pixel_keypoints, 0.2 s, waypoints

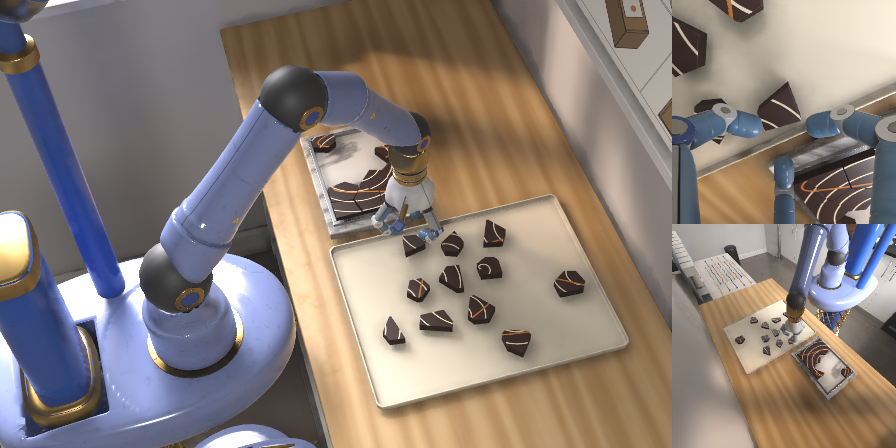R 140 9 1979, 7 64 77, -71 -51 49, 40, tips 0 -28 133, 25 14 133, -24 14 133. Base. Camera 2428, -8 -63 -77

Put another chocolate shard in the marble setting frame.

R574446499588524498562496500t500500500i500500500m500499500 B500500500
